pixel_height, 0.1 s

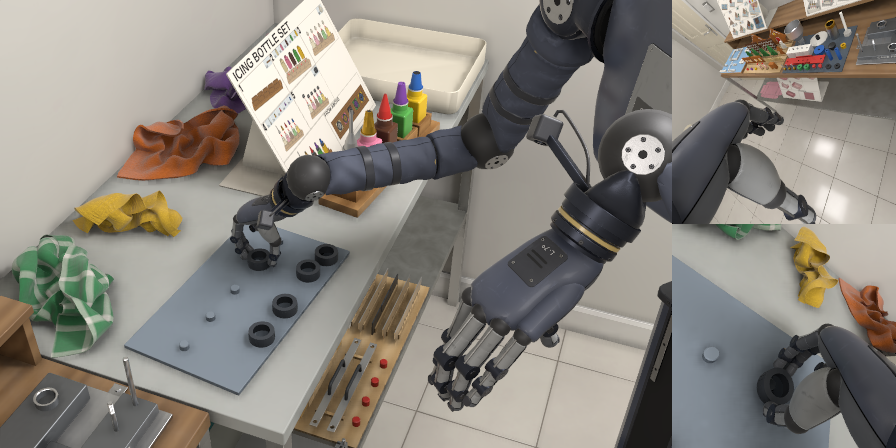R -142 968 1153, 0 100 0, -86 0 50, 38, tips 15 17 124, 24 70 126, 6 70 126, -10 40 66, -21 39 59. L 144 560 523, 0 100 0, 90 0 44, 96, tips 15 12 123, 21 -106 124, 4 -106 125, -13 -107 122, -28 -104 102. Camera 997, 0 62 79, 100 0 0

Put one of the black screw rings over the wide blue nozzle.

R256243052500499500483t501517497i499492498m500495498r500500497l501500497 L495356437500500500500
